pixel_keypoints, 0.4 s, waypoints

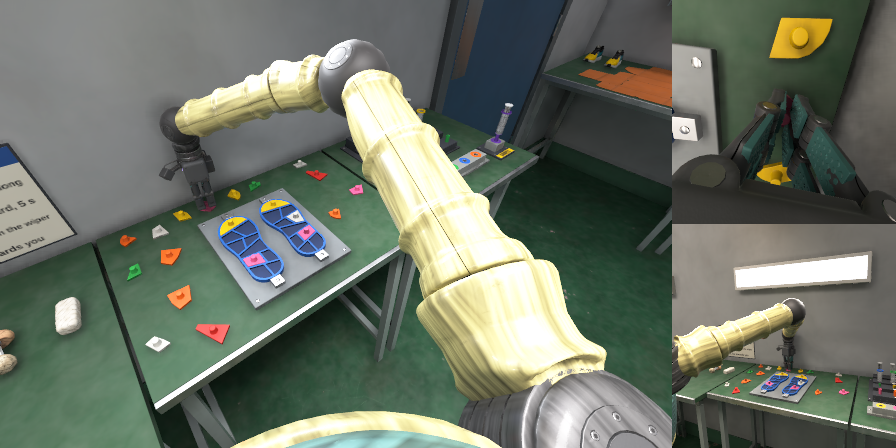R -377 -67 942, 0 74 67, -48 -59 65, 8. Base. Camera 1482, 0 -73 -69

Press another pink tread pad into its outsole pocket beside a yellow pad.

R356407492369463496368458490 B500500500
